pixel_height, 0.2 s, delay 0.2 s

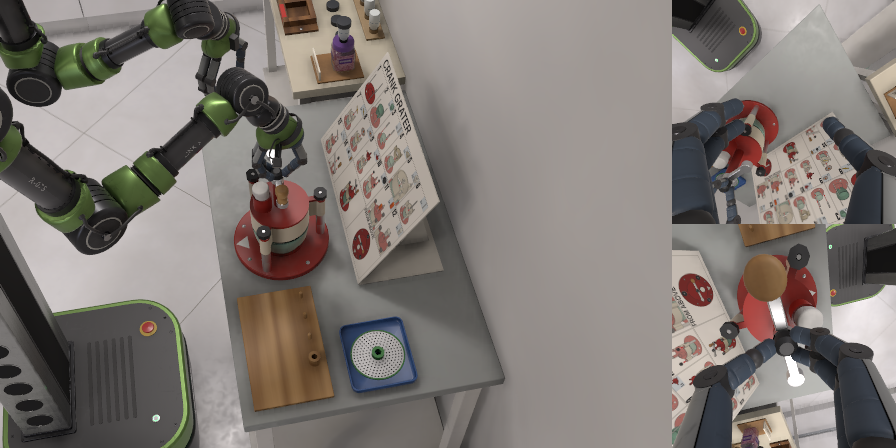R -96 1325 1068, -7 100 0, -100 -7 -6, 12, tips 0 -15 144, 12 14 146, -12 14 145. L -211 1269 1269, 0 100 0, 55 0 84, 80, tips 0 49 146, 12 -48 147, -12 -48 147. Base. Camera 1570, 1 82 58, 100 -2 0

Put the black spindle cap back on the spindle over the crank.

R277173235500500500488t500517493i500484493m500485493 L225077301500500500501t500500500i500500500m500500500 B500500500
